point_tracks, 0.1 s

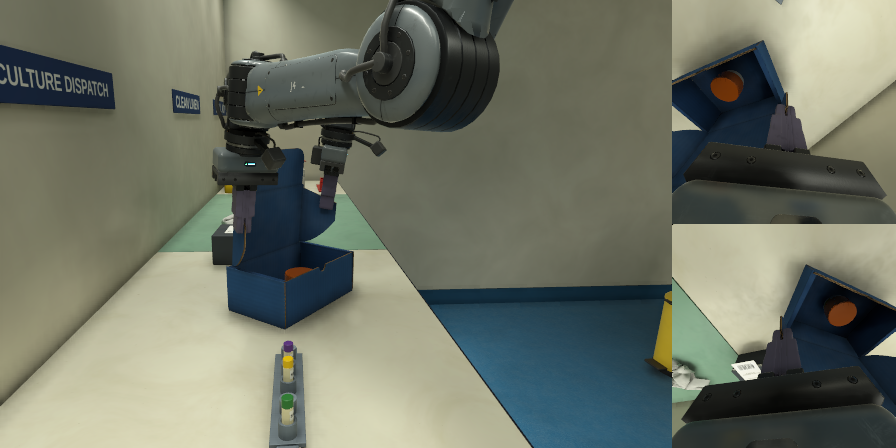R -19 -45 936, -16 95 28, -4 28 -96, 2. L -156 0 733, -13 93 34, -89 4 -45, 2. Base. Camera 346, 2 -97 -23
0: (335.0, 145.4, 0.903)
1: (326.2, 200.5, 0.947)
2: (325.5, 202.9, 0.926)
10: (245.4, 151.4, 0.693)
11: (234.7, 223.1, 0.728)
12: (247.6, 222.5, 0.738)
base: (0.000, 0.000, 0.000)

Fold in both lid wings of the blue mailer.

0: (332.1, 147.0, 0.890)
1: (322.7, 202.7, 0.934)
2: (320.1, 204.6, 0.915)
10: (263.5, 153.4, 0.698)
11: (250.3, 224.9, 0.729)
12: (259.9, 223.3, 0.744)
